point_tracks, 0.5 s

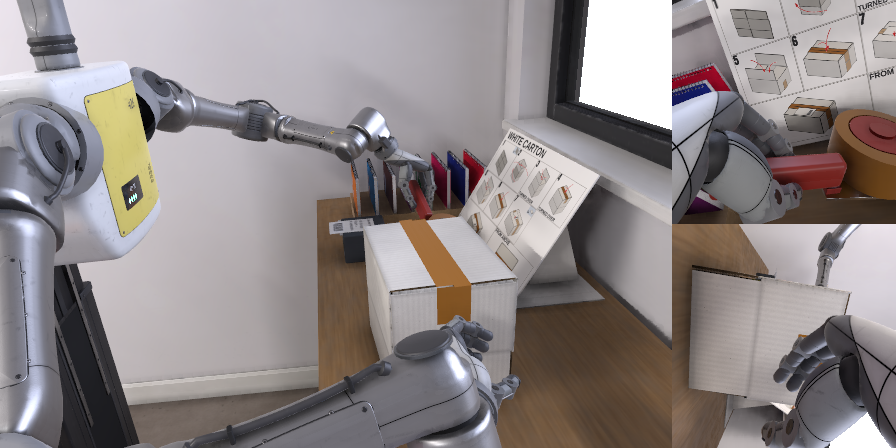R 199 183 632, 77 12 63, -51 -48 72, 40, tips 14 23 134, 25 79 135, 6 79 136, -11 80 131. L 211 -54 1254, 13 98 14, -94 17 -28, 16, tips 16 -36 133, 25 -67 136, 7 -68 136, -12 -66 134. Base. Camera 1365, -9 -92 -38
0: (429.7, 373.0, 0.557)
1: (508.7, 383.3, 0.610)
2: (474.4, 350.9, 0.653)
3: (0.014, 0.023, 0.134)
4: (0.025, 0.079, 0.135)
5: (0.006, 0.079, 0.136)
6: (-0.011, 0.080, 0.131)
10: (412.9, 154.3, 1.237)
11: (411.8, 202.9, 1.249)
12: (424.6, 200.6, 1.259)
13: (0.016, -0.036, 0.133)
14: (0.025, -0.067, 0.136)
15: (0.007, -0.068, 0.136)
16: (-0.012, -0.066, 0.134)
base: (0.000, 0.000, 0.000)

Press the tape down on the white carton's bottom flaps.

0: (429.7, 373.1, 0.556)
1: (508.8, 383.3, 0.610)
2: (474.4, 350.9, 0.653)
3: (0.014, 0.022, 0.134)
4: (0.025, 0.078, 0.135)
6: (-0.012, 0.080, 0.131)
10: (412.9, 179.3, 1.250)
11: (408.6, 225.1, 1.284)
12: (416.1, 224.0, 1.290)
13: (0.026, -0.054, 0.127)
14: (0.023, -0.053, 0.132)
15: (0.007, -0.061, 0.133)
16: (-0.011, -0.052, 0.128)
